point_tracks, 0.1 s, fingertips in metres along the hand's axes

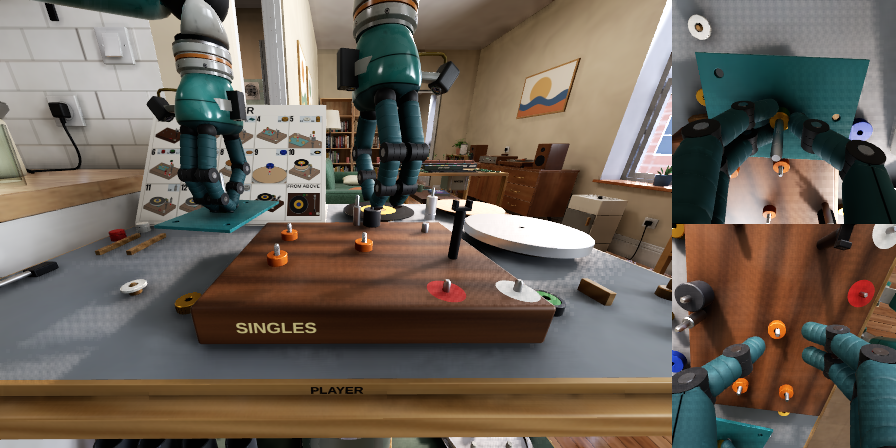R 48 -39 258, 1 96 29, 28 27 -92, 30, tips 0 -25 146, 12 23 147, -12 23 147. L -154 -34 316, 0 95 32, 19 -31 93, 6, tips 0 11 144, 12 -13 146, -12 -11 146. Base. Head 0 19. Camera 178, 0 -95 -32
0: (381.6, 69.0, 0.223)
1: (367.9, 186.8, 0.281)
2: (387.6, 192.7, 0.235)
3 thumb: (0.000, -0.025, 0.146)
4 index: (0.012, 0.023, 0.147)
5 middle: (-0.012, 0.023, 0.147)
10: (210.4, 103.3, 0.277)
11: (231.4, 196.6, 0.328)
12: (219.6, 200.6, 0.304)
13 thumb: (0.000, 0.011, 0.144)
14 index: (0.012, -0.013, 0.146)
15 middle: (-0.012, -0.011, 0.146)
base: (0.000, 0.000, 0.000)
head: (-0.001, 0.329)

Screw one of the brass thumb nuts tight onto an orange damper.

0: (434.3, 32.6, 0.202)
1: (407.9, 168.4, 0.259)
2: (438.5, 170.7, 0.212)
10: (220.4, 97.4, 0.268)
11: (240.1, 194.9, 0.315)
12: (229.3, 197.7, 0.298)
13 thumb: (0.000, -0.006, 0.135)
14 index: (0.012, 0.003, 0.139)
15 middle: (-0.012, 0.003, 0.140)
